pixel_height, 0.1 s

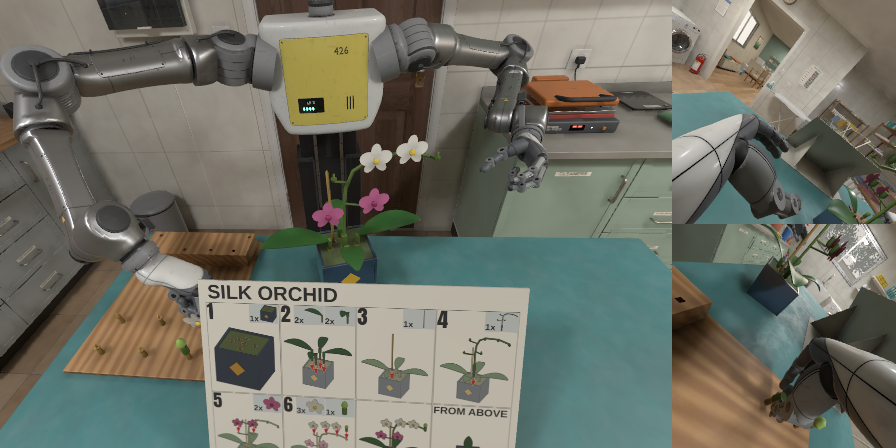R -297 544 403, 0 98 -18, 100 -1 -9, 9, tips 16 33 134, 16 69 135, 7 48 80, -11 43 71. L 339 392 633, -87 26 -42, -43 0 90, 61, tips 12 -12 134, 25 -90 135, 6 -89 135, -11 -44 71. Base. Camera 593, -3 63 78, 100 5 0

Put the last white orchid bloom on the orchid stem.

R199313049500500500494t501506500i500497501m500500500r500500500 L499173201500500500501t500500500i500500500m500500500r500500500 B500500500
